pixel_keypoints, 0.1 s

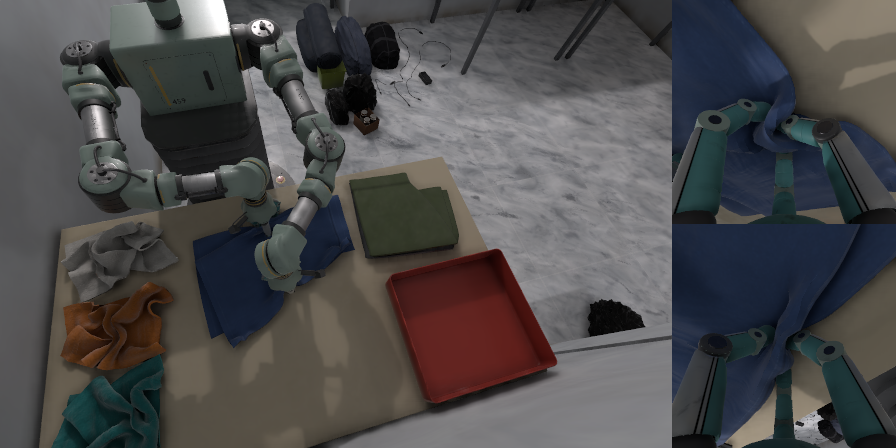R -210 5 968, -4 47 88, -42 -81 41, 28, tips 0 -17 146, 4 3 147, -38 22 146. L -135 157 899, -6 38 92, 44 84 -32, 12, tips 0 -4 143, 16 -12 145, -16 -9 141. Base. Camera 897, 5 -44 -90

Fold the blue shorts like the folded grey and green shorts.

R421470503430509507426495500t500526485i469481470m535480486 L446569503451590504449578501t500481486i471520479m518510490
